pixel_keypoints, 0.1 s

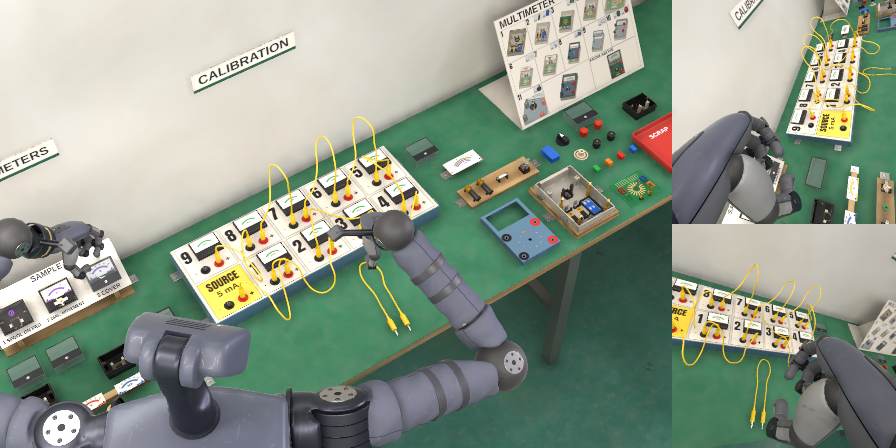R 63 60 1973, -7 65 75, -10 -76 65, 14, tips 17 27 106, 18 67 108, 6 43 74, -10 40 66, -21 39 60. L -474 79 1935, 26 67 70, -34 74 -58, 11, tips 18 -28 107, 18 -66 108, 6 -44 74, -10 -40 66, -21 -39 59. Base. Camera 1894, -6 -63 -78

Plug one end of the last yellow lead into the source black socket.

R547489513542555514542539512t500500500i500500499m500500500r500500500l499500499 L231498500253570499263548501t500501500i500499500m500500500r500500500l500500500 B500500500
